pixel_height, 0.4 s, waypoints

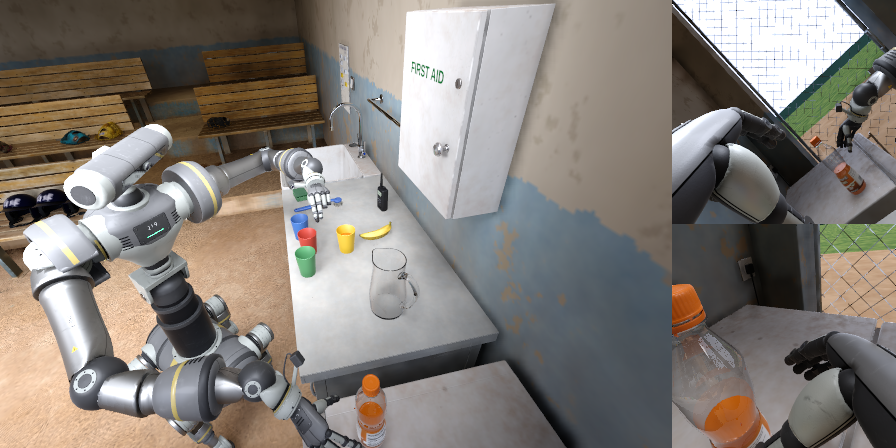R -27 692 280, 69 66 29, 39 0 -92, 81, tips 12 -10 103, 17 89 104, 3 90 105, -11 90 102, -24 88 86. L -88 504 755, 12 77 -63, -13 64 76, 81, tips 12 11 103, 20 -89 104, 6 -90 105, -8 -34 55, -18 -33 50. Camera 820, -4 57 82, 100 7 0

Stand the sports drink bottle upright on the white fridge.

R311420158500499500500t500499500i500500500m500501500r500500500l500500500 L317217315t500500500i500500500m500500500r500500500l500500500
